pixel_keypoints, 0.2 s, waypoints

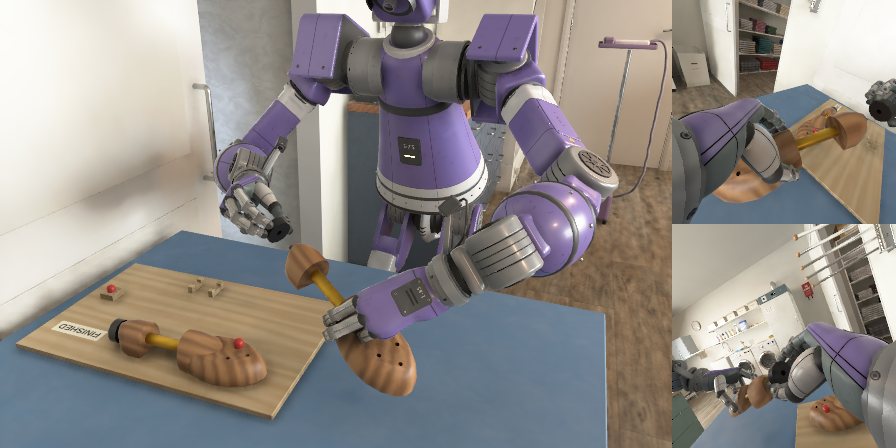R -95 5 835, 61 62 -49, -60 -3 -80, 33, tips 16 22 124, 24 70 125, 6 71 125, -10 42 56. L 24 126 738, -41 40 82, 80 -28 53, 55, tips 14 -11 124, 24 -80 125, 7 -82 125, -10 -43 55. Base. Camera 559, -1 -91 -41

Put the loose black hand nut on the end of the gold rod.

R398435499443510494432496505t501518496i499490498m499491498r500501500 L561597498534623494499648504t507444478i496532492m499528491r500500500
